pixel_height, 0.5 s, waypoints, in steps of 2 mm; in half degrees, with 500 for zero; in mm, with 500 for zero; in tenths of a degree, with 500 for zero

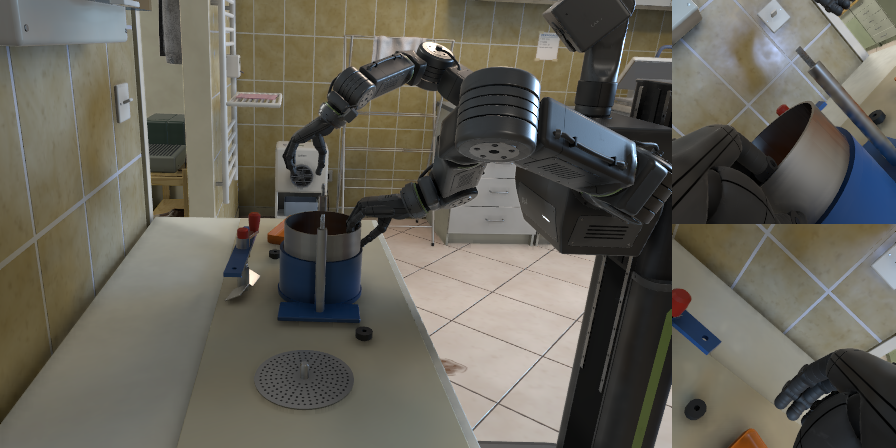R -54 275 1163, 0 100 0, -100 0 -1, 42, tips 12 12 105, 18 66 105, 3 66 106, -11 67 103, -24 69 92. L 57 353 951, -40 92 6, 90 40 -15, 0, tips 13 -30 104, 17 -42 104, 3 -42 104, -11 -44 103, -23 -57 92. Base. Camera 1275, 1 32 95, 100 -4 0

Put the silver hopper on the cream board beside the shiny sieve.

R305169500500499500501t500500500i500501500m500500500r500500500l500500500 L360202496500499499500t501485495i500507497m500502499r501506497l500501500 B500500500
